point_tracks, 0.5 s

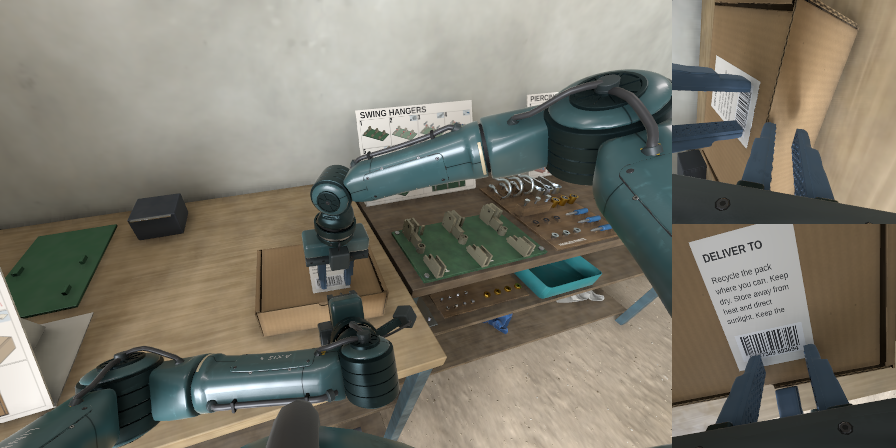R -1 111 552, 0 78 63, 98 -13 16, 37. L 3 165 524, -17 -1 99, 15 99 3, 17. Base. Camera 538, 0 -77 -63
0: (334.1, 233.2, 0.476)
1: (320.1, 281.2, 0.547)
2: (348.3, 276.6, 0.556)
10: (350.9, 336.7, 0.406)
11: (338.0, 320.2, 0.524)
12: (335.1, 301.0, 0.523)
base: (0.000, 0.000, 0.000)

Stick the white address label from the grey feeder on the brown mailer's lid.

0: (393.2, 196.8, 0.437)
1: (363.3, 254.2, 0.506)
2: (404.6, 248.2, 0.519)
10: (330.2, 352.6, 0.372)
11: (325.1, 355.8, 0.484)
12: (317.7, 309.2, 0.495)
